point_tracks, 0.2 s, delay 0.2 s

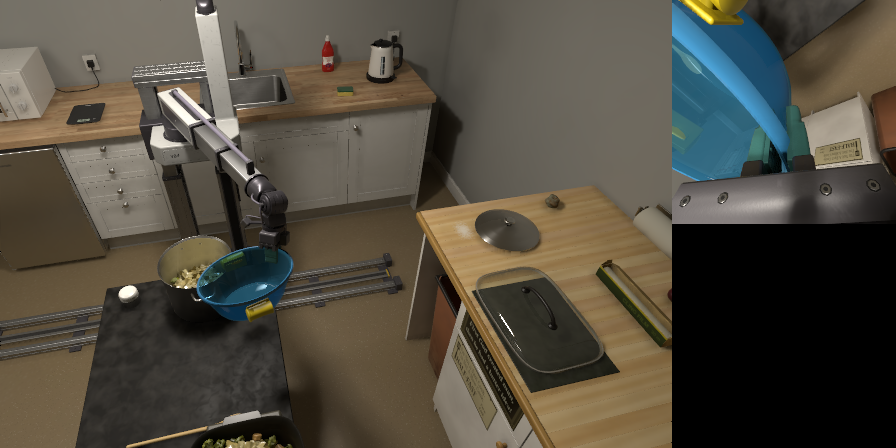R -195 103 1385, -8 90 43, 26 -40 88, 9. Base. Camera 2107, 0 -75 -67
0: (272.5, 221.5, 1.333)
1: (270.1, 258.6, 1.372)
2: (273.7, 254.2, 1.398)
base: (0.000, 0.000, 0.000)

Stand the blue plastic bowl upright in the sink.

0: (282.5, 198.6, 1.414)
1: (282.4, 234.0, 1.456)
2: (283.8, 231.2, 1.474)
